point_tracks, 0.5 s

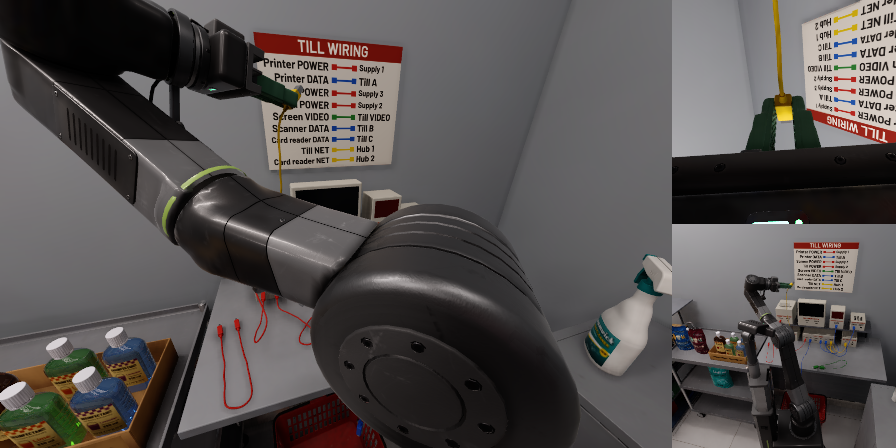R -80 -197 352, 64 -7 77, -75 -27 60, 15. Base. Head 60 24. Camera 1426, 0 -91 -41
0: (199.8, 60.8, 0.260)
1: (290.8, 97.0, 0.342)
2: (277.2, 98.3, 0.362)
base: (0.000, 0.000, 0.000)
head: (1.041, 0.419)

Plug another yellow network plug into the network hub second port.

0: (199.8, 60.6, 0.260)
1: (287.9, 97.2, 0.346)
2: (280.1, 98.0, 0.358)
head: (1.038, 0.420)
